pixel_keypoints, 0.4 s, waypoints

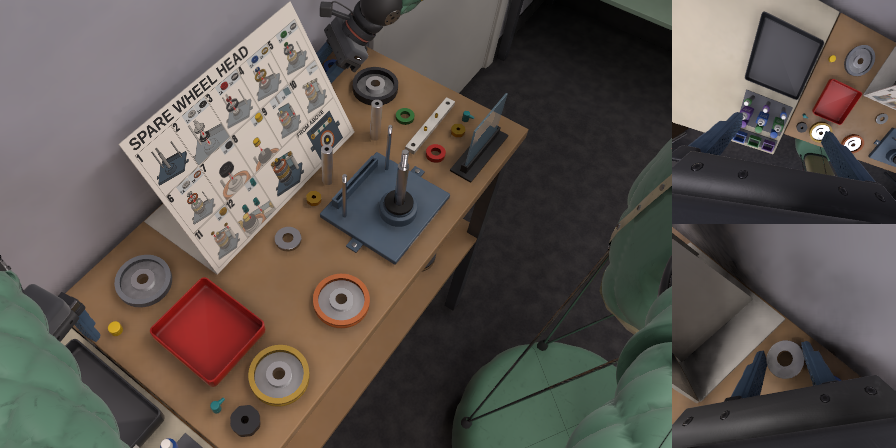R -40 -321 1392, -63 57 52, -30 -80 51, 49. L -324 174 744, 1 54 84, 47 -75 47, 110. Camera 1903, -1 -54 -84

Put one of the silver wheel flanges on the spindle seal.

R555182396524272396510243394 L176664499257655499181799499
